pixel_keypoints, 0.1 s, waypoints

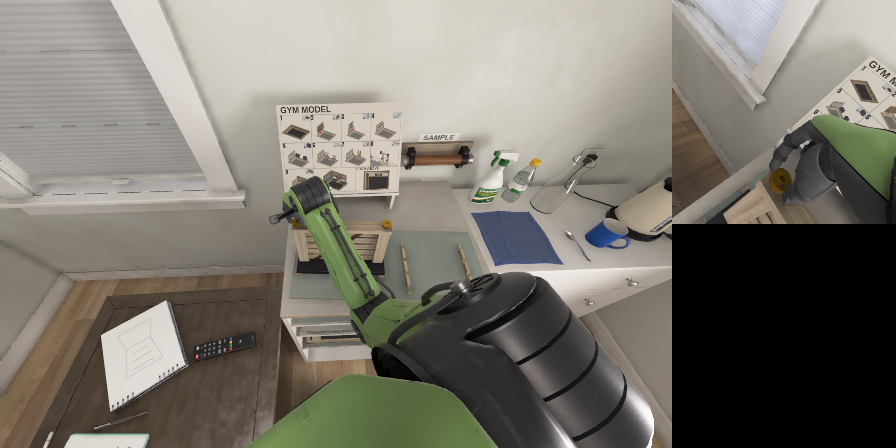R -114 -8 717, -1 61 79, -43 -72 55, 3, tips 0 34 125, 29 59 125, 7 45 75, -10 41 68. Base. Head -33 52. Camera 791, 0 -62 -79

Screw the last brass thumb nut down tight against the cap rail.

R454450501460497503459492496t506501500i497499499m500500499r500500500 B500500500 E504500
